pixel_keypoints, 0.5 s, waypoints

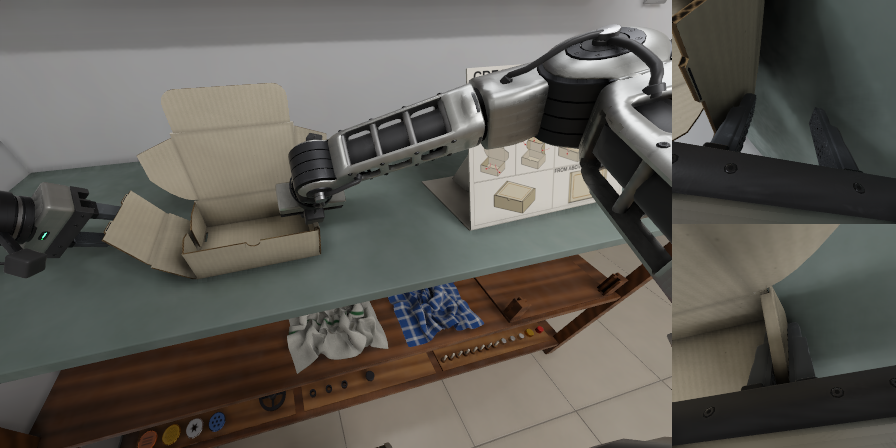R -58 -27 538, -15 21 97, 97 -17 18, 9. L -361 8 451, 43 11 90, -74 61 28, 55. Base. Camera 365, 0 -74 -67

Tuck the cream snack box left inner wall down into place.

R474454501466481503477479500 L218476508309509503328461483 B500500500
